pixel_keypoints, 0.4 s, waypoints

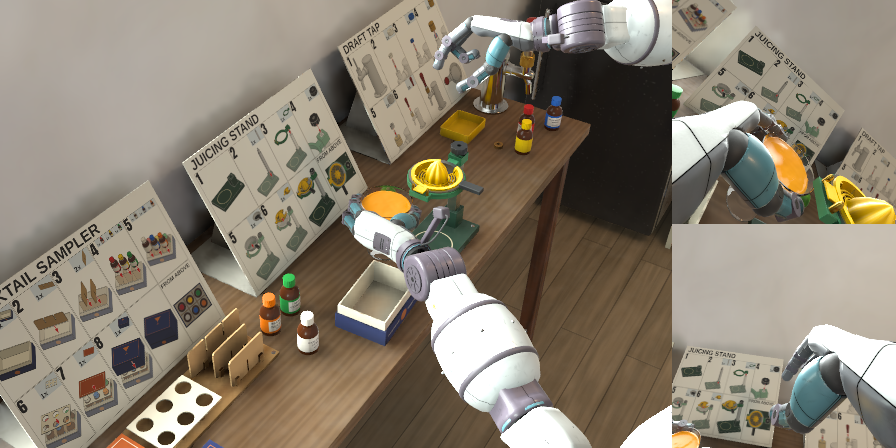R 228 -295 1673, -63 67 39, -67 -72 18, 25, tips 21 26 153, 22 90 155, 8 55 93. L 98 -30 1669, 19 -37 91, 98 12 -16, 81, tips 21 -7 153, 34 -114 155, 9 -102 154. Base. Camera 1163, 0 -78 -63

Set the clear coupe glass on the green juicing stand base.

R658203500624286499606259500t500500500i499500500m500500500 L571502511604474509561464511t502486500i500504501m500508499 B500500500
